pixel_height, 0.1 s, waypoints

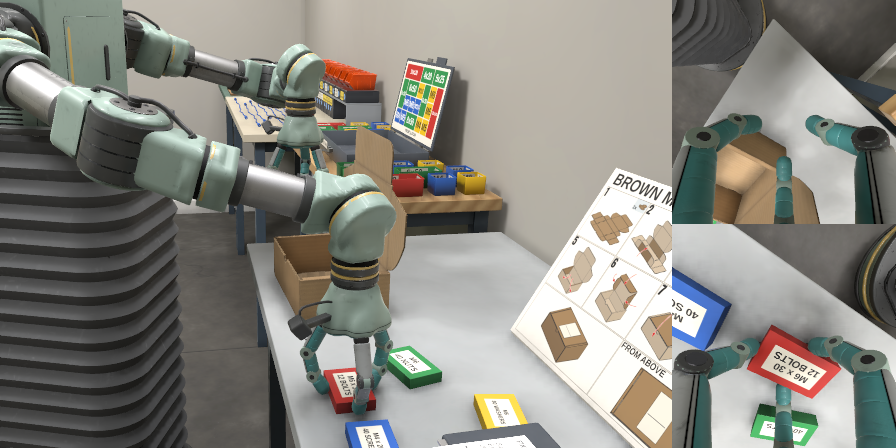R 29 461 785, 0 100 0, -23 0 97, 57, tips 0 -37 146, 32 18 146, -31 17 146. L -66 334 1342, 0 100 0, 15 0 99, 52, tips 0 34 146, 29 -17 147, -30 -17 146. Base. Camera 478, 1 29 96, 100 -2 0

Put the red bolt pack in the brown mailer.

R351357060500500499485t500508498i489494497m511494497 L299188144500499500499t500500500i501500500m499500500 B500500499
